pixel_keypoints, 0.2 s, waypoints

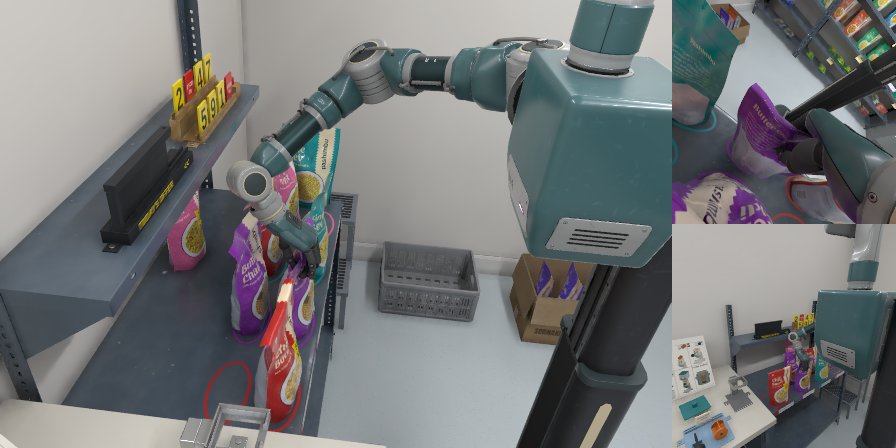R -86 87 1107, -14 83 54, 99 12 7, 2, tips 16 47 121, 22 63 128, 4 65 127, -13 65 121, -28 83 110. Base. Camera 850, 5 -83 -55

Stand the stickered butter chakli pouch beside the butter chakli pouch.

R465490500456560500463561500t503511495i499491497m500495499r500501501l500501500 B500500500
